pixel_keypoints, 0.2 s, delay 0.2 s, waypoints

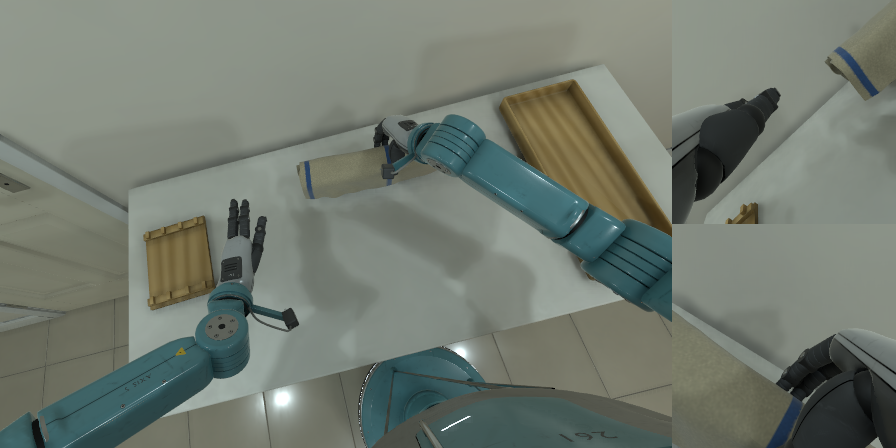R 100 -138 687, -15 34 93, -22 -93 31, 52, tips 15 9 124, 21 77 125, 4 77 125. L -157 59 646, 2 2 100, 24 97 -3, 28, tips 55 -104 74, 27 -144 97, 4 -151 105. Base. Camera 1542, -10 -35 -93

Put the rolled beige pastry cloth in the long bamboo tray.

R591344488570416495566378489t501521497i500486497m500492498 L398553500421560500415528499i500500500m500497495 B500500500
